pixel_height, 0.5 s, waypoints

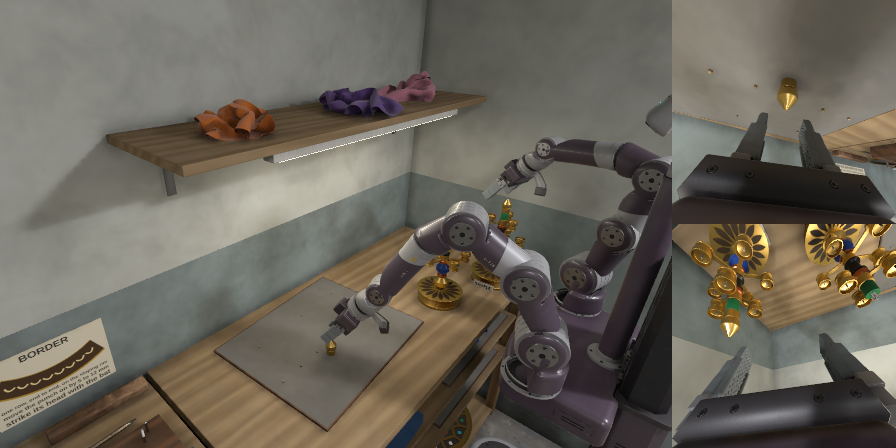R 538 465 1240, -34 79 51, -83 0 -55, 94. L -2 757 889, -56 80 24, -40 0 -92, 45. Base. Camera 843, 1 43 90, 100 -2 0

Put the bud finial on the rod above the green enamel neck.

R497191379 L330343043500500500500 B500500500
